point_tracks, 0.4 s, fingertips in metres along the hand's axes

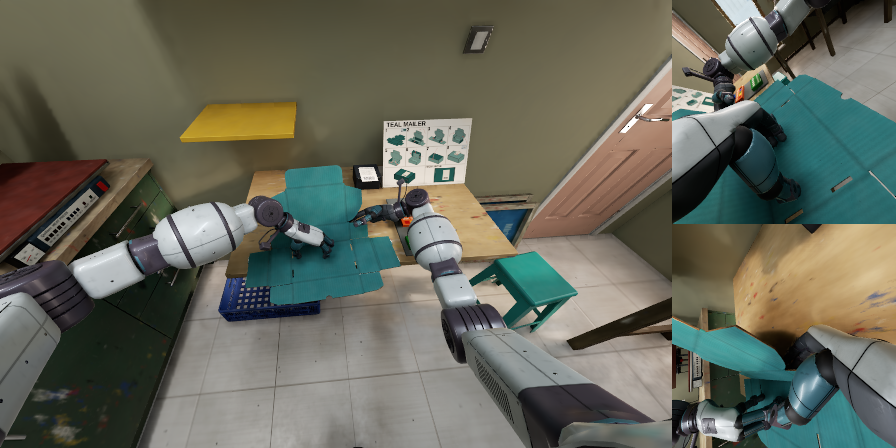R 62 -1 847, -85 40 -33, -35 3 94, 80, tips 21 8 153, 29 108 154, 6 108 155. L -86 109 811, 0 62 78, -100 6 -5, 75, tips 21 -10 153, 30 -105 155, 6 -106 154. Base. Head -4 47. Camera 1489, 0 -68 -73
0: (376.4, 210.4, 0.887)
1: (357.1, 222.2, 0.800)
2: (346.1, 223.0, 0.894)
3 thumb: (0.021, 0.008, 0.153)
4 index: (0.029, 0.108, 0.154)
5 middle: (0.006, 0.108, 0.155)
10: (307.9, 233.9, 0.717)
11: (298.0, 254.1, 0.809)
12: (324.2, 252.4, 0.813)
13 thumb: (0.021, -0.010, 0.153)
14 index: (0.030, -0.105, 0.155)
15 middle: (0.006, -0.106, 0.154)
base: (0.000, 0.000, 0.000)
head: (-0.074, 0.818)

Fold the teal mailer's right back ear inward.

0: (377.8, 209.4, 0.881)
1: (358.6, 224.3, 0.801)
2: (347.8, 223.2, 0.895)
10: (307.5, 237.3, 0.728)
11: (298.0, 256.9, 0.820)
12: (323.9, 255.1, 0.824)
13 thumb: (0.022, -0.011, 0.154)
14 index: (0.031, -0.108, 0.155)
